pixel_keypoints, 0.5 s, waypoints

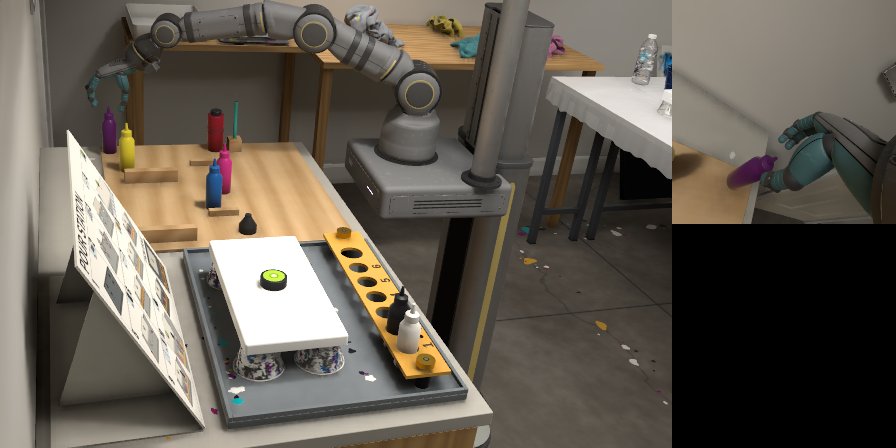R -504 -264 1784, -22 87 44, -98 -20 -10, 45, tips 12 10 105, 18 68 105, 3 68 105. Base. Camera 741, 10 -89 -45

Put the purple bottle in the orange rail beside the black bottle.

R279276512290356512258346512t500499500i500501500m500500500 B500500500
